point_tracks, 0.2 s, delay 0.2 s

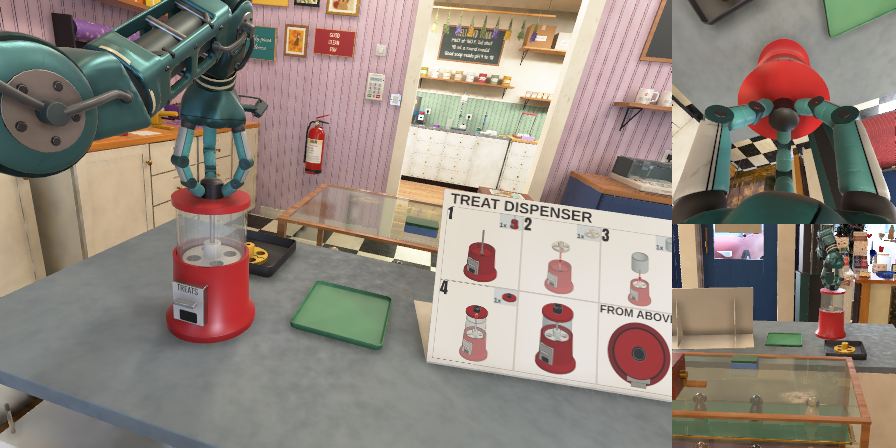R -195 -62 569, -12 93 34, 39 36 -85, 30, tips 0 -23 151, 20 11 151, -20 12 152. Base. Camera 410, 12 -93 -35
0: (211.8, 104.5, 0.527)
1: (209.9, 179.8, 0.590)
2: (212.9, 188.4, 0.547)
3: (0.000, -0.023, 0.151)
4: (0.020, 0.011, 0.151)
5: (-0.020, 0.012, 0.152)
base: (0.000, 0.000, 0.000)

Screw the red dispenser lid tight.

0: (211.4, 103.5, 0.526)
1: (214.6, 178.8, 0.593)
2: (207.6, 187.7, 0.544)
3: (0.000, -0.026, 0.152)
4: (0.021, 0.012, 0.152)
5: (-0.021, 0.012, 0.152)
